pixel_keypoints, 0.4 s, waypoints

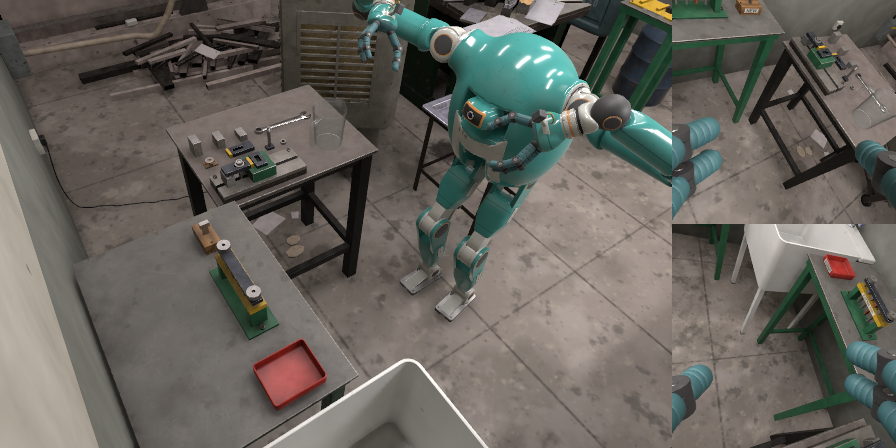R 121 -449 1321, -7 100 -7, -82 -10 -56, 86, tips 0 -56 146, 12 48 147, -12 48 147. L 364 -177 1102, -80 20 57, 4 -93 37, 87, tips 0 56 146, 12 -49 147, -12 -49 147. Base. Camera 1033, 5 -67 -74

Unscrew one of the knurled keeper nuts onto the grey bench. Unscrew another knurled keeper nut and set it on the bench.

R546218494549289504536279501t500513500i500481500m500481500 L688365536635374530643419548t500487500i500518500m500518500
